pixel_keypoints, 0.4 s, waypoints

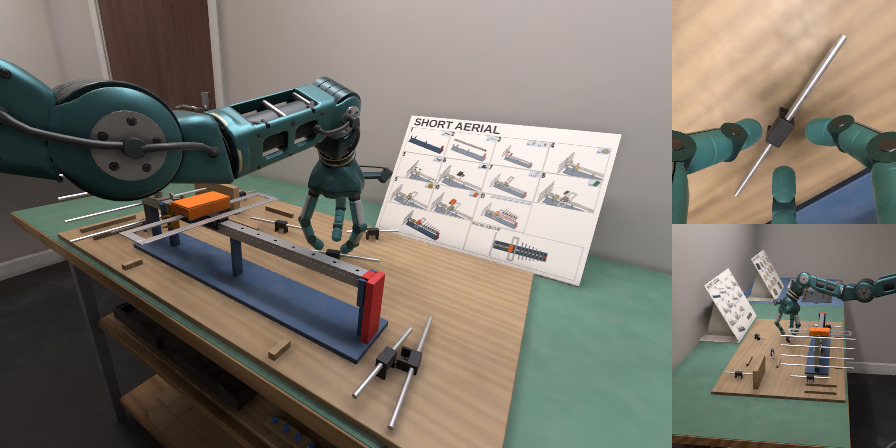R -4 31 599, -5 93 38, -20 36 -91, 37, tips 0 -27 152, 23 14 153, -23 13 152. Base. Camera 315, 5 -92 -38

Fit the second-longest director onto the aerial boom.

R499447513500529516492551509t500501500i500500500m499500500 B500500500
